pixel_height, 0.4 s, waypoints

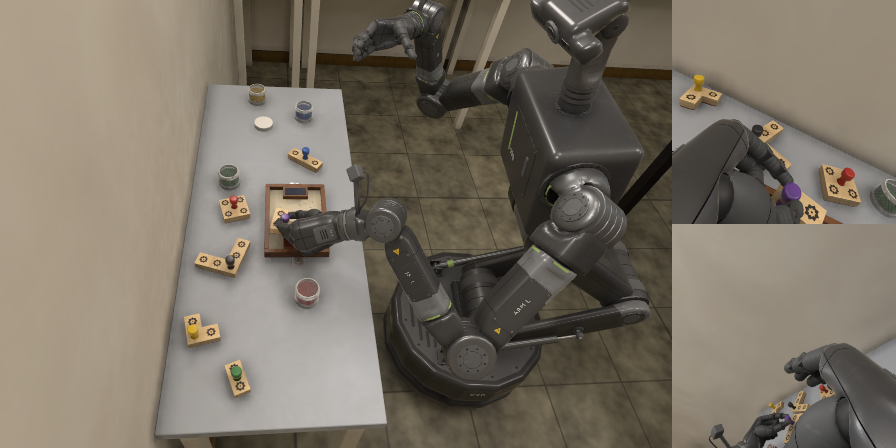R 164 552 937, -7 6 -100, -100 -3 6, 96, tips 15 -12 123, 21 106 124, 4 106 125, -13 107 122, -28 104 102. L -28 760 615, -52 56 65, 77 -1 64, 6, tips 15 -31 124, 16 -59 125, 6 -45 63, -10 -43 56, -22 -41 51. Camera 851, 8 78 62, 100 -10 0

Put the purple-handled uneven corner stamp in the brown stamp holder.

R385049299500500500500 L284188082500479500494t502486496i502513495m500500500r500500500l500500500
